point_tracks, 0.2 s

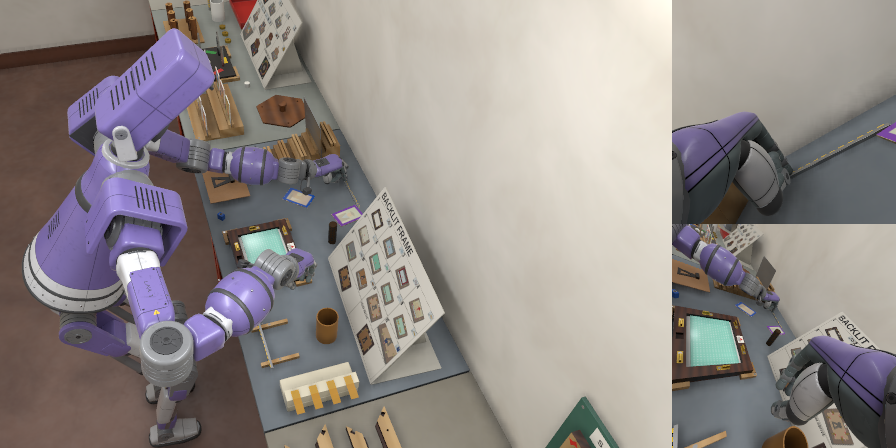R -101 139 1511, 0 62 78, 44 -70 56, 16, tips 15 32 125, 21 62 126, 4 62 125, -13 63 121. L 26 -151 2018, 45 38 81, -74 66 11, 0, tips 21 -44 80, 17 -48 124, 6 -43 75, -10 -40 66. Base. Camera 1388, 4 -68 -73
0: (291.6, 250.8, 1.417)
1: (290.7, 284.6, 1.501)
2: (297.6, 273.7, 1.521)
3: (0.015, 0.032, 0.125)
4: (0.021, 0.062, 0.126)
5: (0.004, 0.062, 0.125)
6: (-0.013, 0.063, 0.121)
10: (326.2, 161.0, 1.921)
11: (340.6, 179.6, 2.020)
12: (345.1, 175.6, 2.017)
13: (0.021, -0.044, 0.080)
14: (0.017, -0.048, 0.124)
15: (0.006, -0.043, 0.075)
16: (-0.010, -0.040, 0.066)
base: (0.000, 0.000, 0.000)

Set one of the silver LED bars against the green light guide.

0: (291.6, 250.8, 1.417)
1: (290.7, 284.6, 1.501)
2: (297.6, 273.8, 1.521)
6: (-0.013, 0.062, 0.121)
10: (325.6, 159.7, 1.920)
11: (339.9, 178.4, 2.018)
12: (344.4, 174.4, 2.016)
13: (0.022, -0.045, 0.081)
14: (0.016, -0.049, 0.125)
